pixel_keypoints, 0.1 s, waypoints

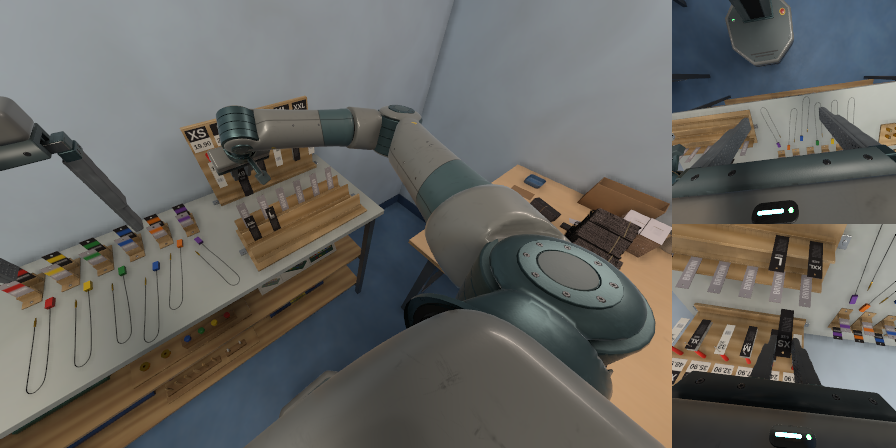R -281 -150 666, -37 11 92, -81 44 -38, 27. L -354 26 303, 0 66 75, -80 45 -39, 128. Base. Camera 619, 0 -66 -75

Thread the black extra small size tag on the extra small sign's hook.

R385416529394428520381435525 L136416500163571500302492500 B500500500
